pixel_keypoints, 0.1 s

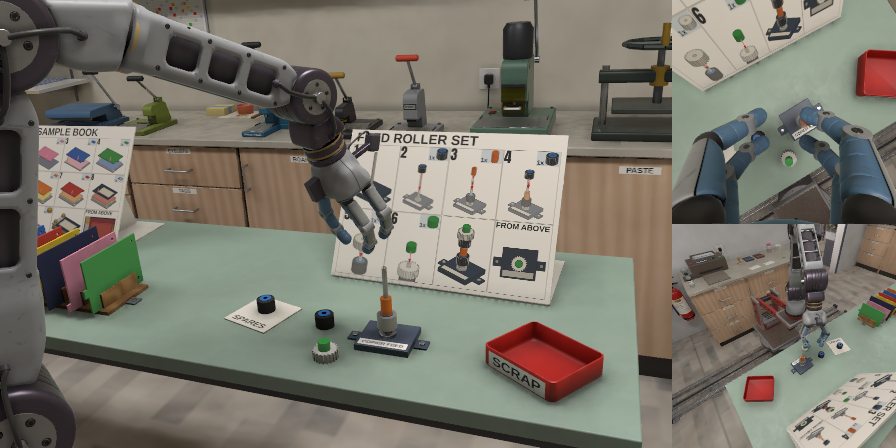R 43 15 1008, 36 76 53, 61 24 -76, 36, tips 19 -26 146, 18 26 146, -18 26 147, -18 -26 147. Camera 552, -8 -93 -35

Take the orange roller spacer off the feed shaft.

R520435487536520488561536481t500500500i500500500m500500500r500499500
